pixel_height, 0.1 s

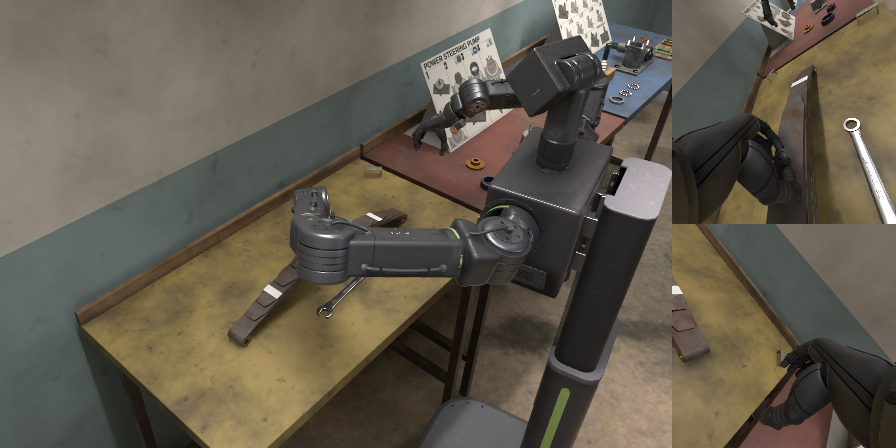R 265 876 1474, 0 100 0, -90 0 44, 58, tips 12 4 105, 18 75 105, 4 74 105, -10 75 102, -23 76 91. L -18 936 1138, -1 100 -3, -17 -3 -98, 14, tips 14 -21 90, 14 -58 91, 6 -37 56, -8 -34 50, -18 -33 44. Base. Camera 1038, 0 61 79, 100 -1 0

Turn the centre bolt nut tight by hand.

R428148162500500500501t500500500i500500500r500500500l500500500 L326241104502447500501t500500500i500500500m500500505r499500501l500500503 B500500500
